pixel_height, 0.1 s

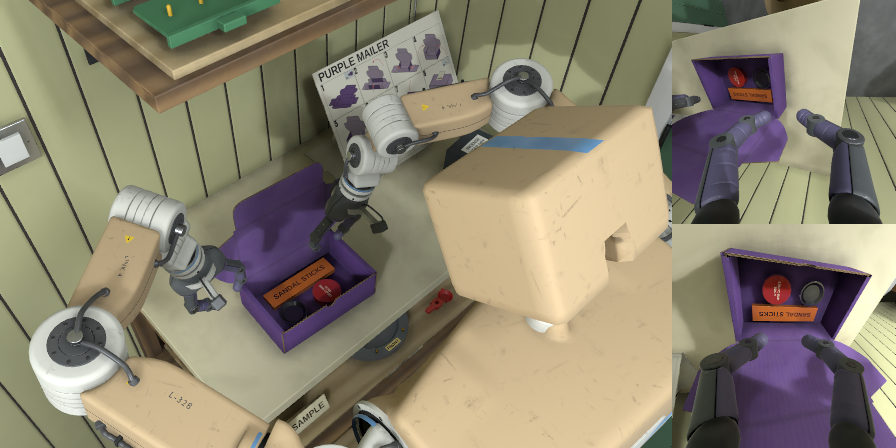R -16 889 771, -31 95 4, -69 -20 -69, 39, tips 0 -27 146, 0 28 147. L -190 856 618, 22 94 27, -75 34 -56, 29, tips 0 23 146, 0 -23 147. Base. Camera 1053, 0 74 67, 100 0 0

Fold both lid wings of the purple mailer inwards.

R347212198497505503492t500504500i500495500 L220278220507500505500t500500500i500500499 B500500500
